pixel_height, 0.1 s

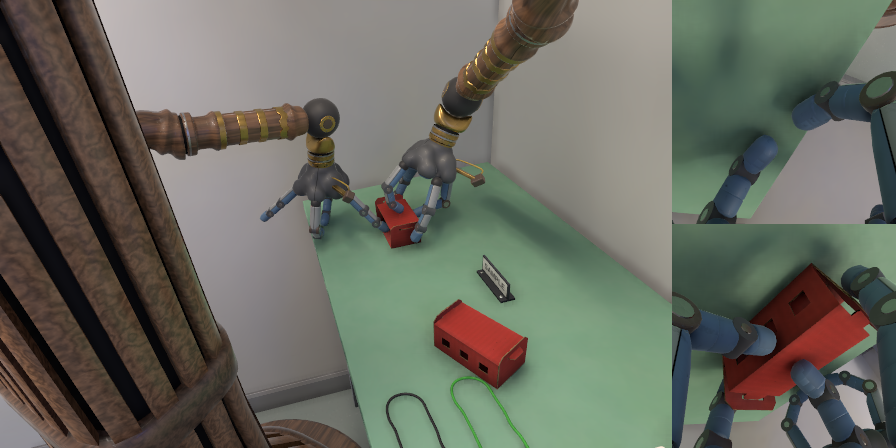R 94 532 882, -46 88 -9, -87 -47 -17, 25, tips 0 -22 162, 76 0 189, 0 22 163, -77 0 189. L -111 568 915, -14 99 3, -20 0 -98, 25, tips 0 23 163, 153 0 150, 0 -22 163, -146 0 157. Base. Camera 576, -7 52 85, 99 13 0

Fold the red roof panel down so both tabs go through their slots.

R406213043500500500501t500500500i494500500m500500500r505500500 L320230004501500506501i495501503m500499500r501500500 B500500500
